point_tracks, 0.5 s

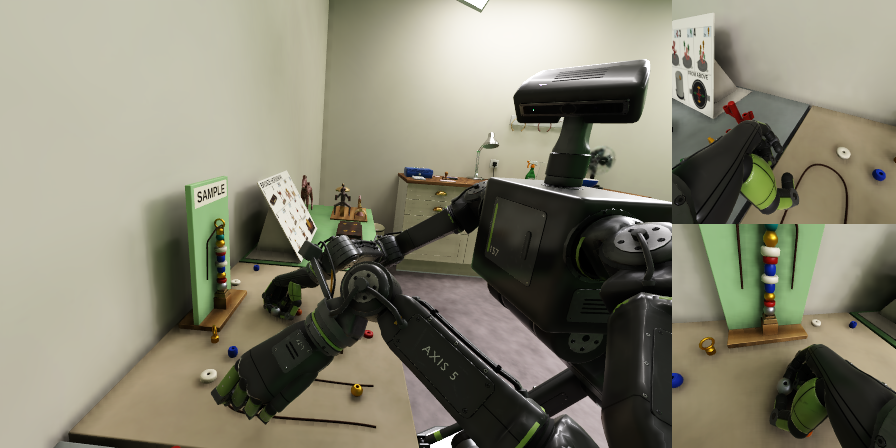R -146 220 726, -35 92 -16, -80 -21 57, 10, tips 18 28 106, 18 62 107, 6 43 73, -10 40 65, -21 39 59. L -117 229 427, -40 72 57, 72 -14 68, 18, tips 17 -24 107, 17 -71 108, 6 -44 75, -10 -40 66, -21 -39 59. Base. Camera 408, 6 -96 -26
0: (292.4, 268.0, 0.745)
1: (277.9, 318.3, 0.718)
2: (269.1, 313.5, 0.735)
3: (0.018, 0.028, 0.106)
4: (0.018, 0.062, 0.107)
5: (0.006, 0.043, 0.073)
6: (-0.010, 0.040, 0.065)
7: (-0.021, 0.039, 0.059)
10: (276.2, 344.8, 0.359)
11: (262.9, 380.6, 0.440)
12: (237.9, 394.4, 0.414)
13: (0.017, -0.024, 0.107)
14: (0.017, -0.071, 0.108)
15: (0.006, -0.044, 0.075)
16: (-0.010, -0.040, 0.066)
17: (-0.021, -0.039, 0.059)
base: (0.000, 0.000, 0.000)

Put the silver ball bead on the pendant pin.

0: (294.9, 255.9, 0.733)
1: (281.2, 306.7, 0.706)
2: (273.0, 303.0, 0.720)
3: (0.017, 0.031, 0.105)
4: (0.019, 0.058, 0.106)
5: (0.006, 0.043, 0.068)
6: (-0.010, 0.041, 0.060)
7: (-0.020, 0.040, 0.055)
10: (276.3, 344.5, 0.359)
11: (263.1, 380.3, 0.440)
12: (237.8, 394.2, 0.414)
13: (0.017, -0.023, 0.107)
15: (0.006, -0.044, 0.074)
16: (-0.011, -0.040, 0.066)
17: (-0.021, -0.039, 0.060)
